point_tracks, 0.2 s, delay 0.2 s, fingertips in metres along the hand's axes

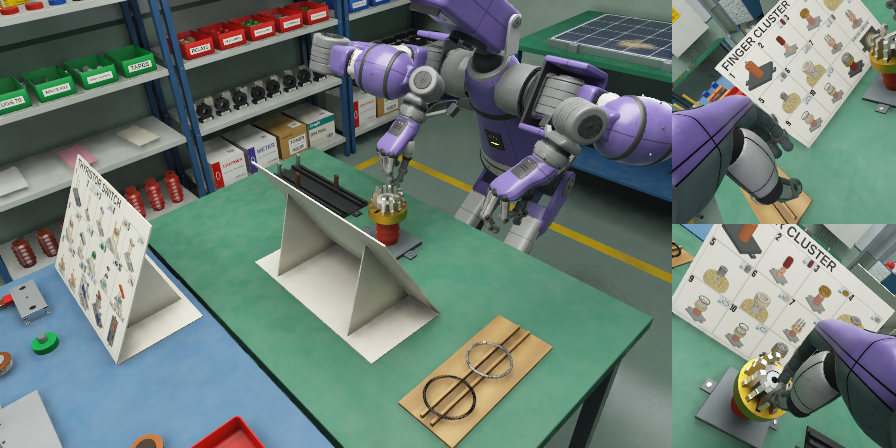R 142 -105 1204, 4 82 57, -77 39 -51, 1, tips 15 37 124, 16 60 125, 7 45 63, -10 42 56. L 324 -5 987, 7 81 58, 96 -20 17, 33, tips 15 -22 124, 24 -71 125, 6 -71 125, -10 -40 66. Base. Camera 794, -7 -81 -58
0: (397.0, 130.5, 1.136)
1: (398.8, 176.5, 1.210)
2: (392.5, 179.6, 1.199)
3 thumb: (0.015, 0.037, 0.124)
4 index: (0.016, 0.060, 0.125)
5 middle: (0.007, 0.045, 0.063)
6 ring: (-0.010, 0.042, 0.056)
10: (512.7, 165.3, 0.918)
11: (517.1, 217.6, 0.992)
12: (491.7, 223.3, 0.982)
13 thumb: (0.015, -0.022, 0.124)
14 index: (0.024, -0.071, 0.125)
15 middle: (0.006, -0.071, 0.125)
16 ring: (-0.010, -0.040, 0.066)
base: (0.000, 0.000, 0.000)

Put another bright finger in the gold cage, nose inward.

0: (397.2, 133.4, 1.140)
1: (398.7, 179.2, 1.213)
2: (392.7, 182.1, 1.203)
3 thumb: (0.016, 0.047, 0.121)
4 index: (0.017, 0.050, 0.122)
10: (512.6, 165.2, 0.918)
11: (517.0, 217.6, 0.992)
12: (491.5, 223.2, 0.982)
